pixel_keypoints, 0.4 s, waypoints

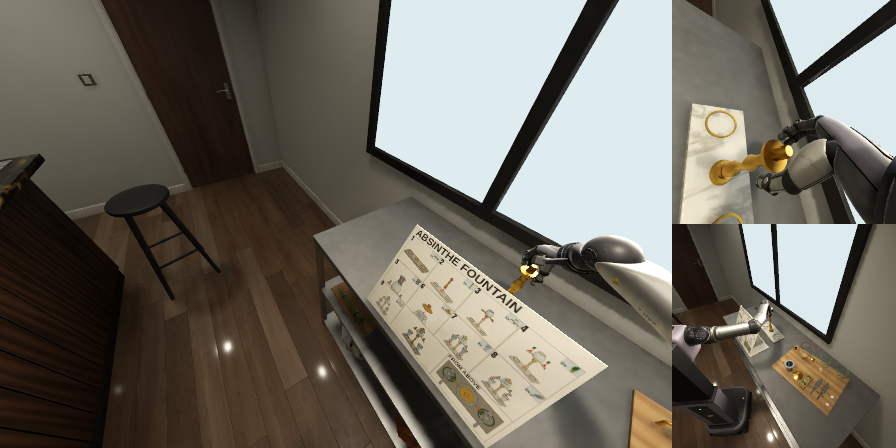R 511 125 586, 0 75 66, 34 -62 71, 51, tips 13 7 105, 20 72 105, 5 71 105, -8 34 56. Base. Head 0 41. Camera 688, 0 -76 -65

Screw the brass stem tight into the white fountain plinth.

R723521500695582512690558488t501517498i500489499m500489499r500500498 B500500500
